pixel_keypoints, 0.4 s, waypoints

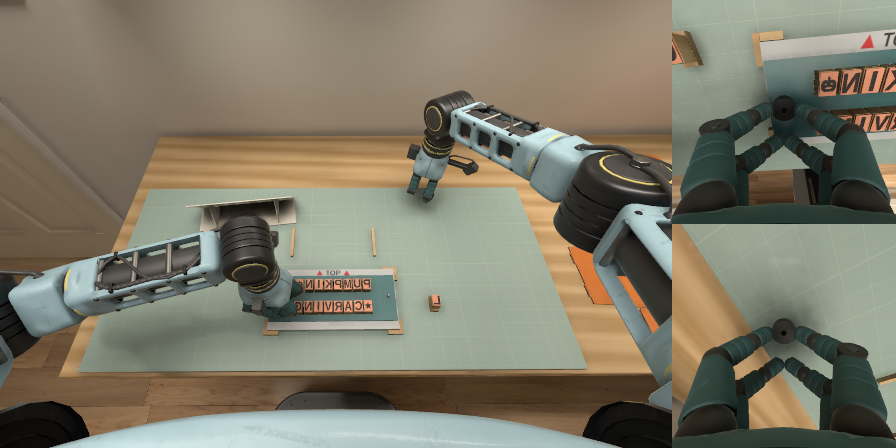R 205 -81 757, 0 54 84, -42 76 -49, 19, tips 19 -18 130, 19 18 130, -19 8 127, -19 -8 127. L -115 152 597, 0 54 84, 100 7 -5, 19, tips 18 17 130, 19 -18 130, -19 -7 127, -19 7 127. Base. Head 0 57. Camera 1431, 0 -54 -84

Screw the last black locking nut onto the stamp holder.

R601379444588433447585443457t500510497i500483494m500496499r500504499 L426581501445618501433617500t500491497i500514495m500503498r500497499 B500500500
